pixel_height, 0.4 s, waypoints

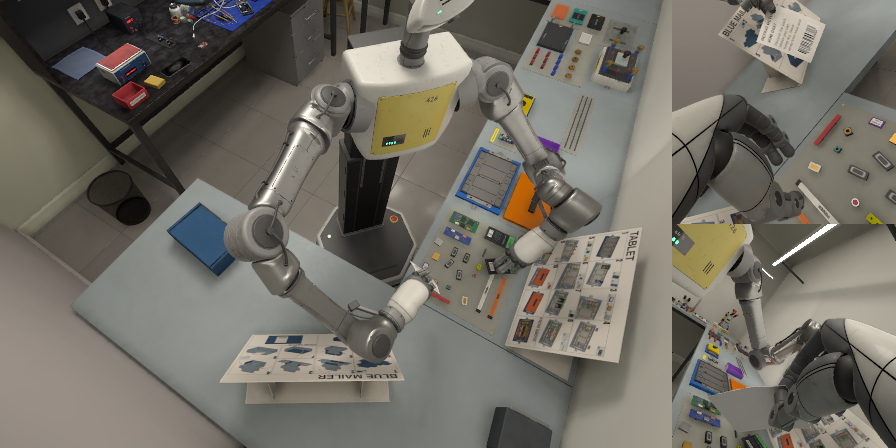R 224 826 291, 51 71 49, 51 -70 49, 0, tips 19 47 123, 20 57 123, 7 49 67, -11 46 60. L 493 889 371, 0 100 2, 78 -1 62, 38, tips 14 -24 134, 26 -77 136, 7 -77 135, -11 -43 72. Base. Camera 1092, 0 87 49, 100 0 0

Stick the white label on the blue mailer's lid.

R420279265500500500500t502520490i504482488m500499501r500499501 L505260203500500500501t500500500i500500500m500500500r500500500 B439399441
